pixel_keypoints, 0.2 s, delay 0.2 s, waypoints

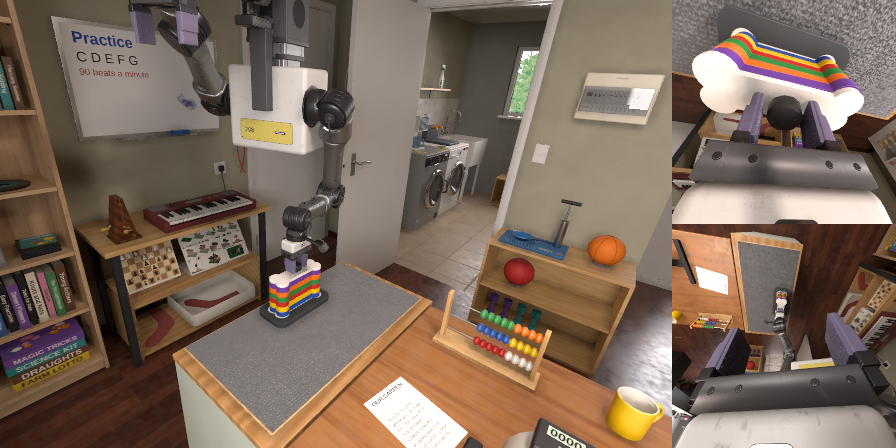R -317 -349 637, -6 92 39, -92 -20 33, 94. L -135 140 1157, -6 92 39, -58 28 -76, 47. Base. Camera 763, 6 -92 -39

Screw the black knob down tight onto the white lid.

R321121500 L460512500457562514462558486 B500500500
